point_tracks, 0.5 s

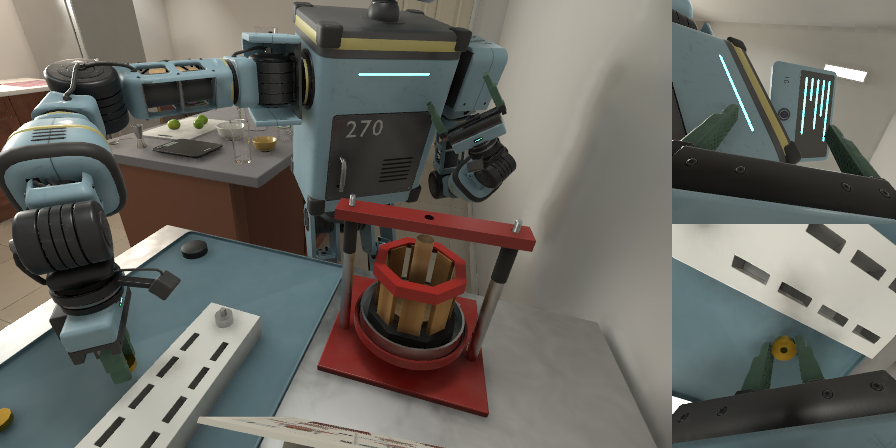R -298 194 460, -4 87 50, 38 47 -79, 29. L 258 -275 696, -58 -69 -43, 77 -29 -57, 110. Base. Camera 1337, 3 -86 -50
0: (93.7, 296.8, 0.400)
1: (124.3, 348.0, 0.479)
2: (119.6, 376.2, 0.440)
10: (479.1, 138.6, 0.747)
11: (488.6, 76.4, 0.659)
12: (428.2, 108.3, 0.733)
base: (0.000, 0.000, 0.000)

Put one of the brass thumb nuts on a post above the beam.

0: (133.8, 246.8, 0.366)
1: (154.6, 315.5, 0.438)
2: (164.6, 331.8, 0.415)
10: (479.1, 138.8, 0.748)
11: (488.6, 76.6, 0.659)
12: (428.3, 108.4, 0.733)
